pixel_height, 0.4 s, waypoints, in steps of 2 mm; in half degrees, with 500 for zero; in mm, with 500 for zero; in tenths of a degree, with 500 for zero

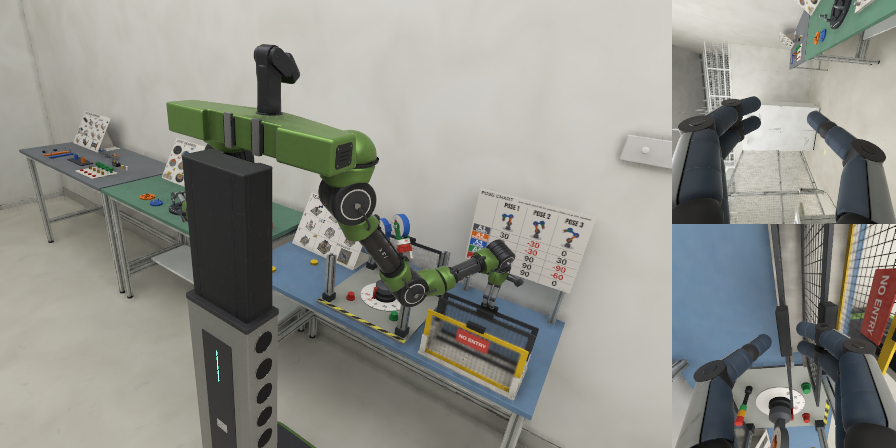R 613 835 1236, 0 100 0, -59 0 -81, 27, tips 0 -22 145, 12 21 147, -12 21 147. L -605 666 1573, -66 7 75, 5 100 -6, 49, tips 0 34 146, 12 -33 146, -12 -32 146. Base. Camera 1842, 3 41 91, 100 -6 0

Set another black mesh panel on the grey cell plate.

R489305494500500500500t500500500i500500501m500500501 L178203588500500500499t500500500i500500500m500500500 B500500500
